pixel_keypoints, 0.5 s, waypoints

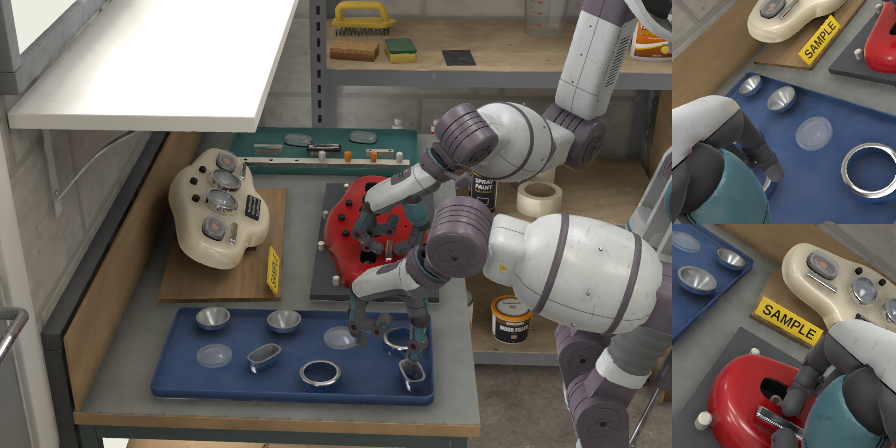R 92 50 1738, -3 88 47, -99 -8 7, 4, tips 25 40 134, 27 76 136, 9 54 86. L 74 177 1467, 1 88 48, 88 22 -43, 41, tips 22 -16 153, 21 -100 155, 8 -54 93. Base. Camera 925, -1 -88 -48

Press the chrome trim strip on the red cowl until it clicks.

R553440498556533498545532498t500500500i500500500m500500507 L550573500568686499530667500t500500500i500500500m500500500 B500500500
